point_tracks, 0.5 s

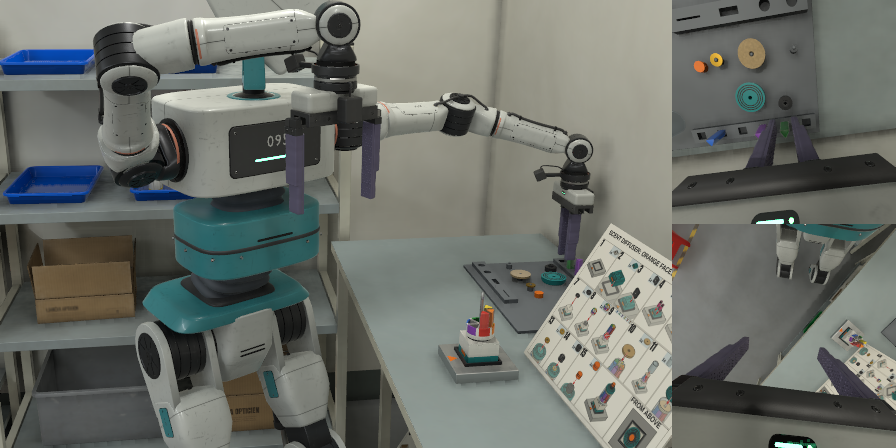R -4 -41 1228, -2 95 31, 78 -19 60, 128. L 562 69 1961, -1 95 31, -15 -31 94, 28. Base. Camera 1514, 1 -95 -31
0: (333.8, 118.4, 1.191)
1: (293.3, 204.6, 1.184)
2: (369.2, 188.5, 1.272)
10: (570.8, 204.2, 1.924)
11: (561.5, 248.0, 1.984)
12: (569.8, 254.7, 1.939)
base: (0.000, 0.000, 0.000)

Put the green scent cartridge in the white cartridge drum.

0: (333.7, 118.4, 1.190)
1: (293.2, 204.5, 1.184)
2: (369.2, 188.5, 1.272)
10: (570.7, 204.1, 1.924)
11: (563.2, 249.4, 1.974)
12: (567.9, 253.2, 1.949)
